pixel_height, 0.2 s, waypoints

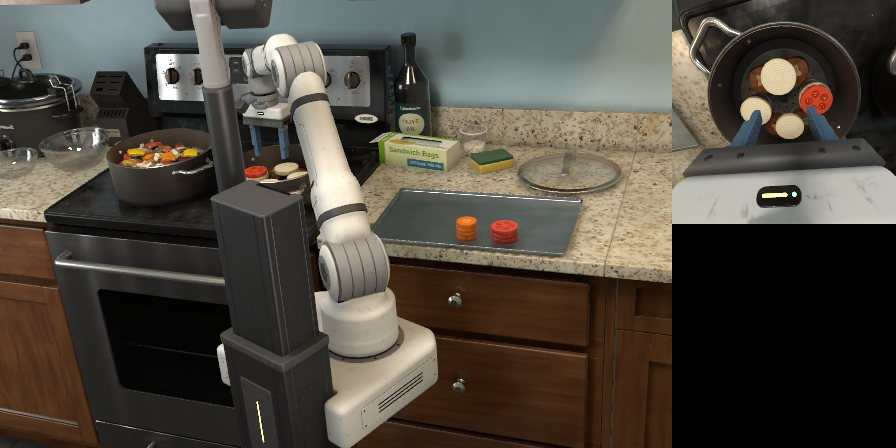R -232 787 2098, 0 100 0, -88 0 48, 65. Base. Camera 923, -4 43 90, 100 10 0

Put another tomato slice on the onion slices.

R289151142500500500500 B500500500
